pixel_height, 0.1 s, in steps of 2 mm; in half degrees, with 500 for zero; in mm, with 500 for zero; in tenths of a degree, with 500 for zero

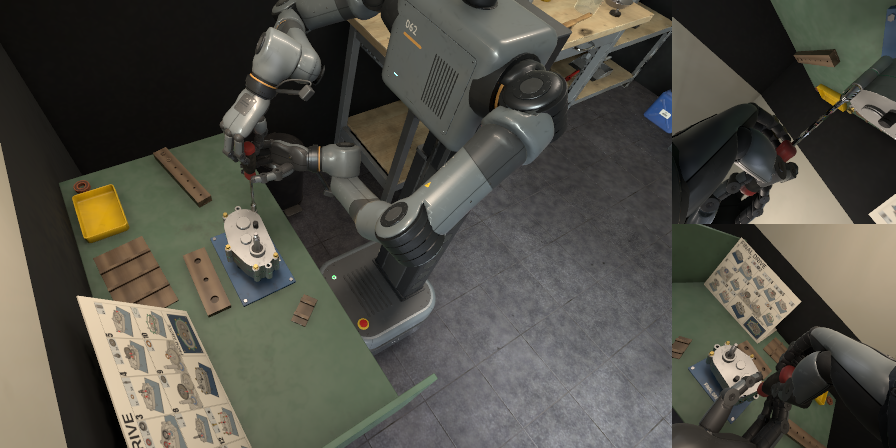R -125 656 630, 0 100 0, -67 0 -75, 18, tips 17 28 124, 25 61 124, 6 63 125, -13 42 57. L -123 722 633, -80 0 -59, 59 -15 -80, 30, tips 17 -24 124, 26 -70 125, 6 -69 125, -15 -70 121. Base. Camera 1807, 8 82 57, 99 -10 0

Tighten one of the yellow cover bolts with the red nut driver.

R248153574500500500483t502515496i499494498m500490496r500500500 L251172542500500500493t500496500i500500500m500505500r500505500 B500500500
